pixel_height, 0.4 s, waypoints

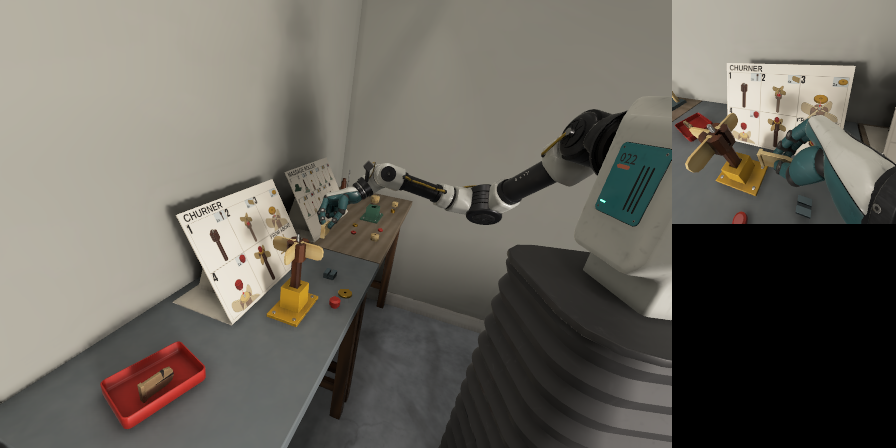R 13 358 855, -24 76 -60, -93 -1 36, 2, tips 15 38 124, 24 54 125, 6 55 125, -10 42 56, -22 42 51. Base. Camera 563, 4 38 92, 99 -11 0

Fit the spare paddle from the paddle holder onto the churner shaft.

R316209264501499501498t501512496i499494497m500495498r500500500l500500500 B500500500
